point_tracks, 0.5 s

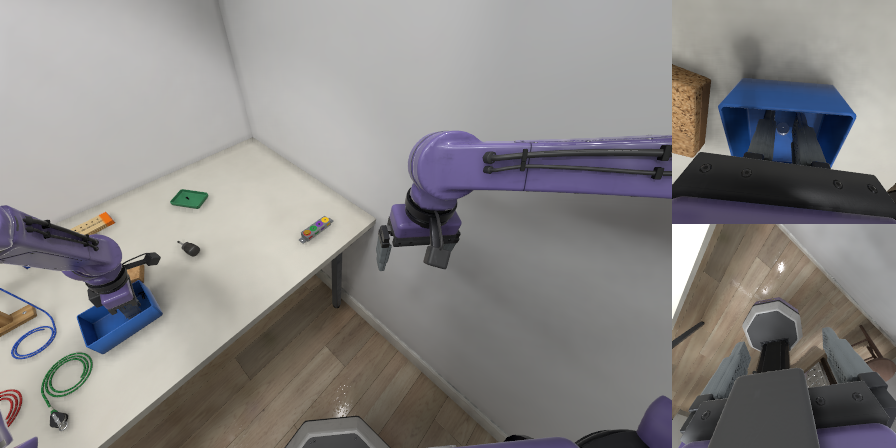R 134 65 485, 0 67 75, 100 -6 5, 94. L -509 217 669, -11 72 68, 61 59 -53, 24. Base. Camera 1442, 0 -67 -75
0: (425.2, 212.7, 0.396)
1: (377.7, 260.4, 0.482)
2: (438.9, 256.2, 0.488)
10: (111.1, 281.9, 0.587)
11: (134.9, 315.9, 0.657)
12: (131.3, 302.7, 0.680)
base: (0.000, 0.000, 0.000)

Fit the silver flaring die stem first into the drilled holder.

0: (425.3, 212.8, 0.395)
1: (377.7, 260.4, 0.482)
2: (438.9, 256.3, 0.488)
10: (111.7, 281.6, 0.587)
11: (134.4, 311.9, 0.663)
12: (132.8, 305.8, 0.674)
